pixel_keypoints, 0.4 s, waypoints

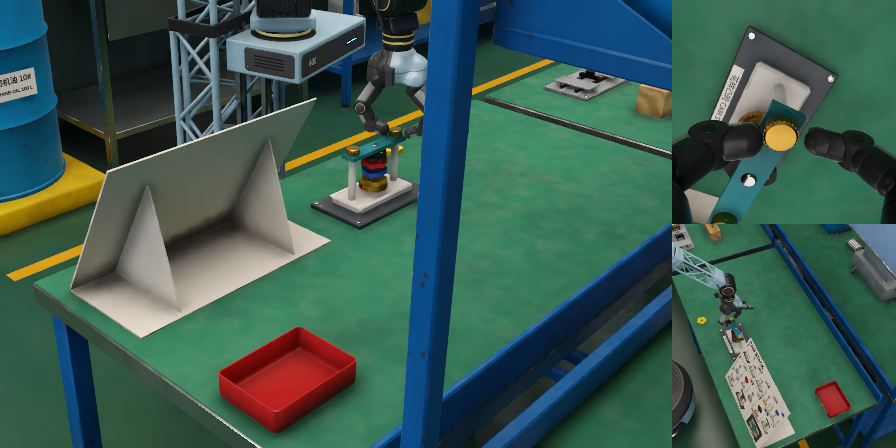R 119 -176 1736, 2 88 47, 95 13 -28, 30, tips 0 -28 158, 30 124 157, 0 25 160, -30 125 157. Base. Camera 1640, 2 -88 -47

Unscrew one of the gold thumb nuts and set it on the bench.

R560276502552359506564370495t500499499i500500500m500500500r500500500
